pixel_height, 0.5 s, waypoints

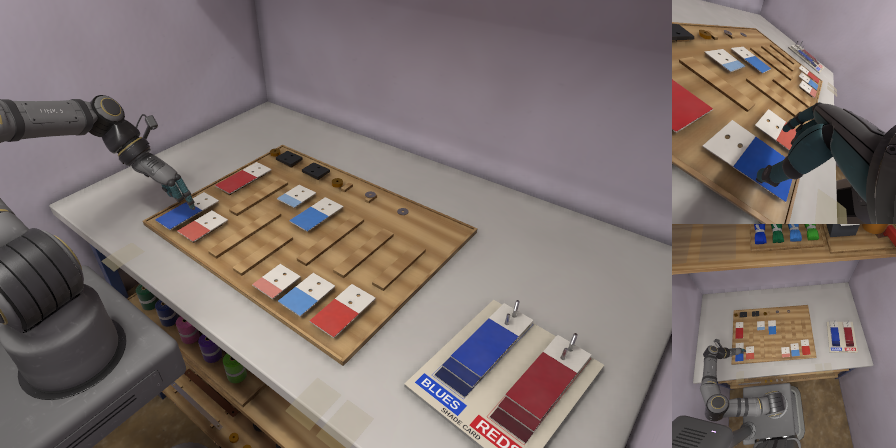R -350 590 855, 16 97 16, 75 -2 -66, 43, tips 13 1 105, 13 77 106, 5 36 62. Base. Camera 651, -2 62 79, 100 4 0

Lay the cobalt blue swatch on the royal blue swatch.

R178203044500500501501t500500500i500500500m500500499 B500500500
